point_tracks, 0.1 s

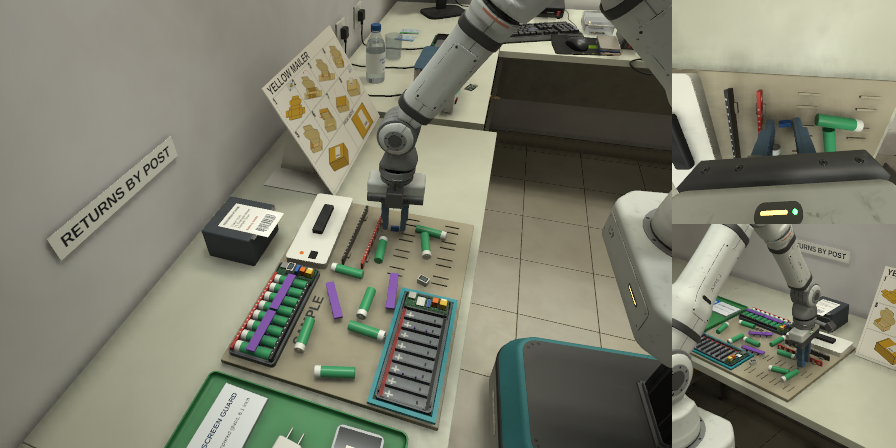R 125 0 934, 5 75 66, 98 9 -18, 26. Base. Camera 1408, -5 -75 -66
0: (395.7, 177.0, 0.854)
1: (382.6, 221.8, 0.938)
2: (404.0, 223.8, 0.930)
base: (0.000, 0.000, 0.000)

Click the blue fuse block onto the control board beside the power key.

0: (395.8, 177.4, 0.855)
1: (386.7, 222.5, 0.937)
2: (400.1, 223.7, 0.932)
